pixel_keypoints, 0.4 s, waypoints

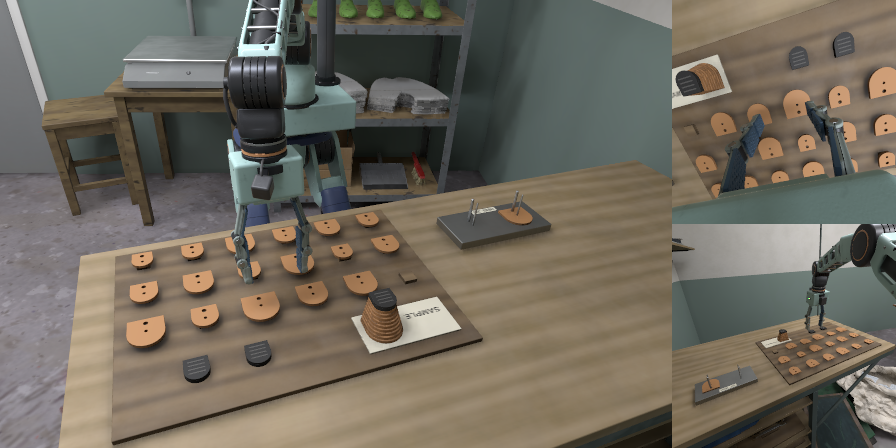R -96 63 768, 2 89 46, -94 17 -29, 75. Base. Camera 1407, 2 -83 -56

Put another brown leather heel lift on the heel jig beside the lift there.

R416492513452584510394603510
